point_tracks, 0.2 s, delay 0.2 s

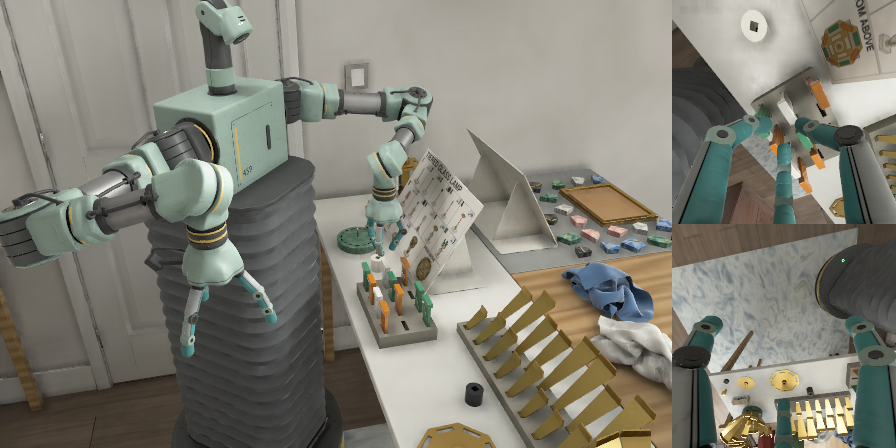R -190 156 958, 3 87 48, 47 -44 76, 142, tips 0 -82 147, 71 41 147, -71 41 147. L 126 61 1546, 3 87 49, 98 -12 16, 31, tips 0 23 147, 21 -12 147, -20 -11 147. Base. Camera 969, -3 -87 -49
0: (210.3, 255.7, 0.899)
1: (187.3, 346.9, 0.896)
2: (248.7, 291.3, 1.020)
3: (0.000, -0.082, 0.147)
4: (0.071, 0.041, 0.147)
5: (-0.071, 0.041, 0.147)
10: (383.1, 205.7, 1.488)
11: (391.6, 244.6, 1.550)
12: (373.2, 247.0, 1.542)
13: (0.000, 0.023, 0.147)
14: (0.021, -0.012, 0.147)
15: (-0.020, -0.011, 0.147)
base: (0.000, 0.000, 0.000)

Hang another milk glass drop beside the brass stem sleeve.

0: (210.3, 255.9, 0.899)
1: (187.2, 347.1, 0.895)
2: (248.7, 291.4, 1.019)
10: (382.9, 209.0, 1.492)
11: (391.4, 247.5, 1.555)
12: (373.2, 249.9, 1.547)
14: (0.022, -0.012, 0.147)
15: (-0.020, -0.012, 0.147)
